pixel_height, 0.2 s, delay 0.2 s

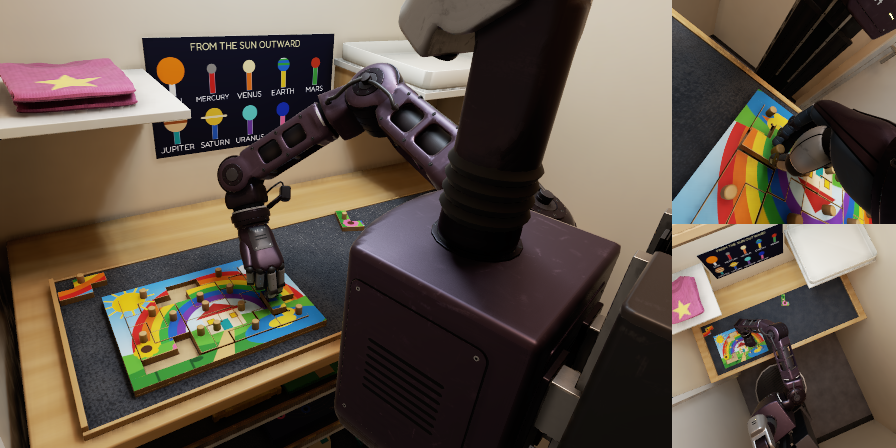R -79 521 678, 0 100 6, 46 6 -88, 7, tips 12 29 105, 19 49 105, 5 47 105, -8 35 52, -18 34 47. Base. Camera 572, 3 49 87, 100 -7 0

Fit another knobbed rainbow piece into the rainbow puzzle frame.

R269291043502502504493t500503499i500498499m500500500r500500500l500500500 B500500500
